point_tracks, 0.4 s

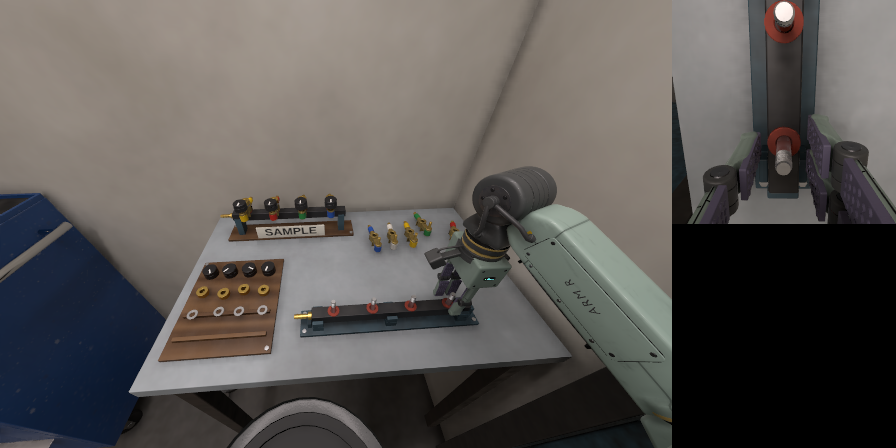R 235 151 456, 0 77 64, -7 -64 77, 32. Base. Camera 468, 0 -77 -64
0: (473.5, 257.5, 0.380)
1: (456.3, 309.0, 0.436)
2: (444.4, 286.1, 0.476)
base: (0.000, 0.000, 0.000)

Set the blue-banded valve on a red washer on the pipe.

0: (475.8, 235.3, 0.363)
1: (457.2, 292.8, 0.418)
2: (445.6, 268.8, 0.462)
